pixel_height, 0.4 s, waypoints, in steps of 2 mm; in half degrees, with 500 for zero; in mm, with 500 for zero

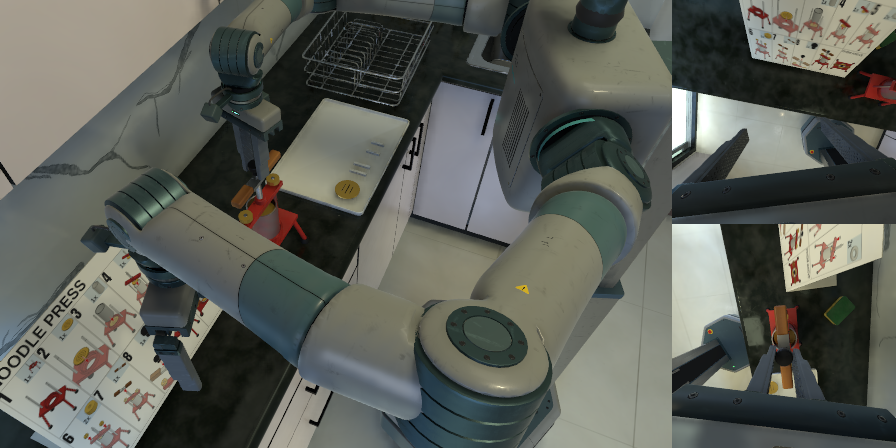R -157 738 752, 0 100 0, -78 0 62, 29. L -183 661 347, 0 100 0, 6 0 100, 128. Camera 1891, 0 77 64, 100 0 0

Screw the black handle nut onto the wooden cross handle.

R255168575500488501496 L201334615
